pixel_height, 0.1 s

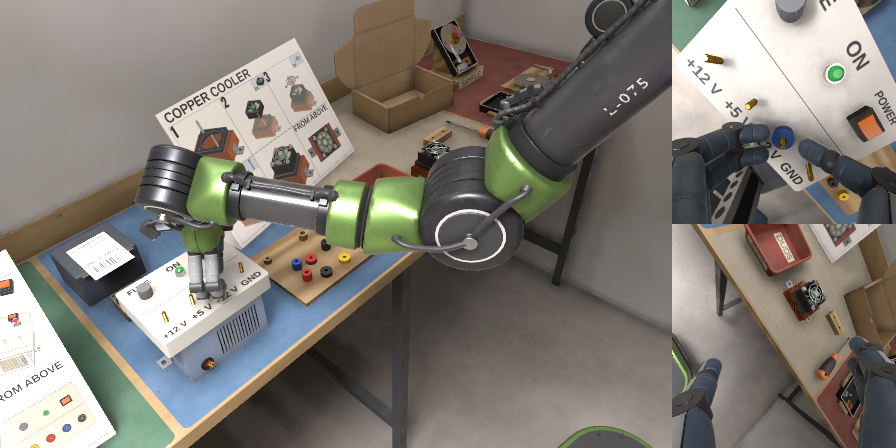R 341 531 913, -44 81 39, -21 -51 83, 126, tips 0 -75 146, 12 74 147, -12 74 147. L -222 576 587, -1 100 -4, -4 4 100, 25, tips 0 22 129, 12 -21 130, -12 -21 131. Base. Camera 703, -4 63 78, 100 7 0

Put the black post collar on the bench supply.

R532129172i500500500m500500500 L224268144500500500501t500500500i500500500m500501500 B500500500
